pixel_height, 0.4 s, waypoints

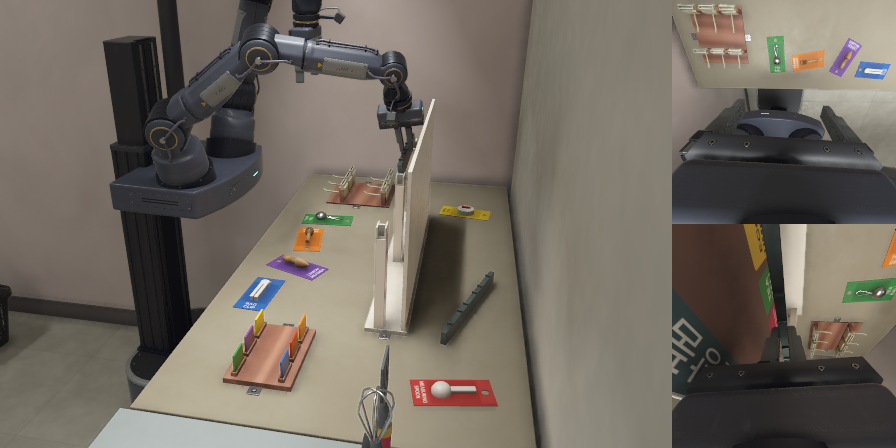R 181 453 1550, 21 93 30, -97 16 21, 11. L -76 285 1653, 0 100 0, -28 0 -96, 110. Base. Camera 717, 0 40 92, 100 0 0

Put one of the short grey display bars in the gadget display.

R405147257500500500499 L307073432500500500500
